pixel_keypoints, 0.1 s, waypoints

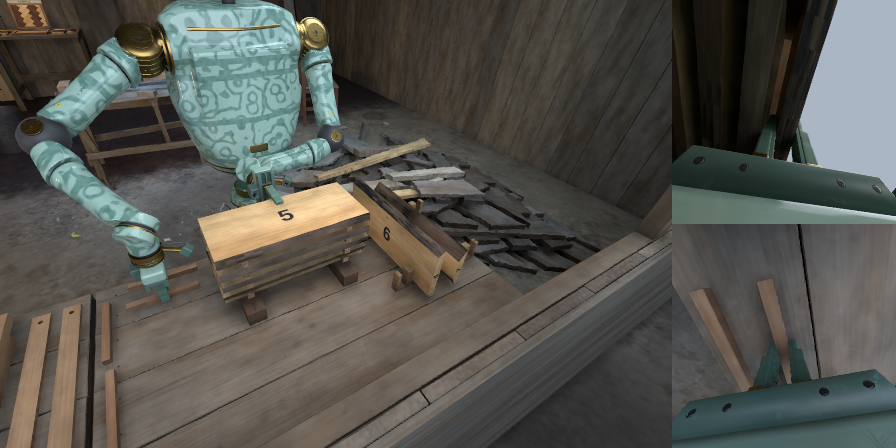R -435 177 818, -4 79 61, 49 54 -68, 15. L -148 -47 831, 51 54 -67, 3 -79 -61, 20. Base. Camera 671, 3 -79 -61

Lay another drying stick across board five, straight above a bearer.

R315551499328598494330606507 L426440501441460497443483504 B500500500
